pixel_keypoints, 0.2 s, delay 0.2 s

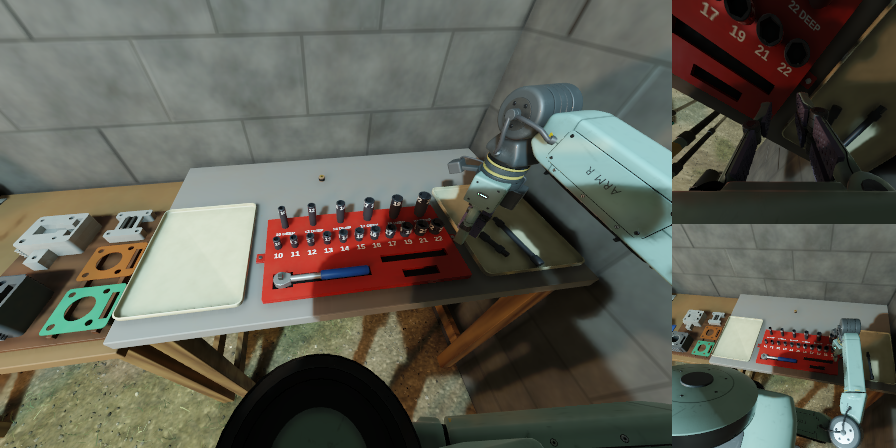R 276 15 510, -1 69 72, 73 -48 48, 30. Base. Camera 460, 0 -69 -73

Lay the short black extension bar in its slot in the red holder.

R695434544655507545670494530 B500500500
